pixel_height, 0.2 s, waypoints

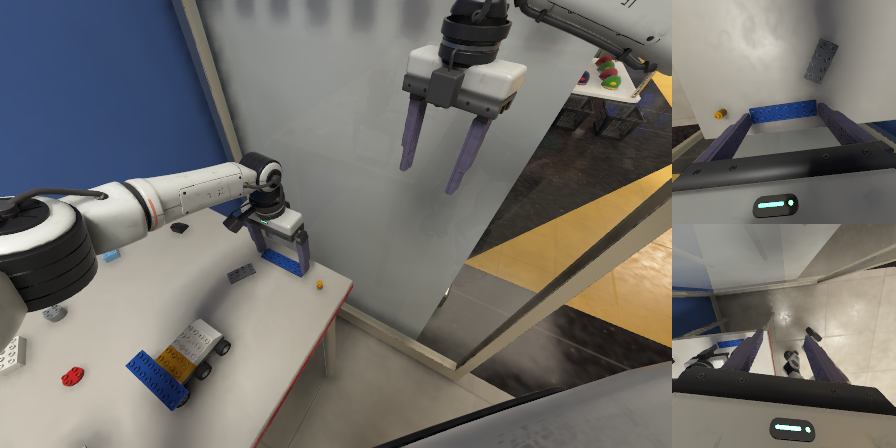R 153 257 354, 0 100 0, 71 0 -71, 76. L -135 540 390, 0 100 0, -88 0 48, 125. Base. Head -15 47. Camera 566, 0 73 68, 100 0 0

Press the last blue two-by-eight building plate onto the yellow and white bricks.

R428172308 L282258017 B500500500 E501500
